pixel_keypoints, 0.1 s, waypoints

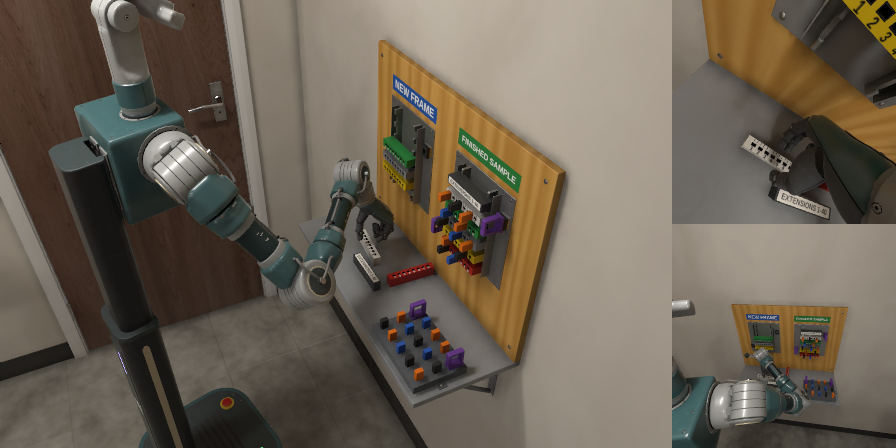R 90 32 1605, -21 81 54, 93 0 36, 34, tips 15 22 125, 23 71 126, 7 71 125, -10 40 66, -21 39 59. Base. Camera 1974, -3 -79 -62

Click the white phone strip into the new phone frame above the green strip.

R544473510525528511540527509t500500500i500500500r500500500l500500500 B500500500
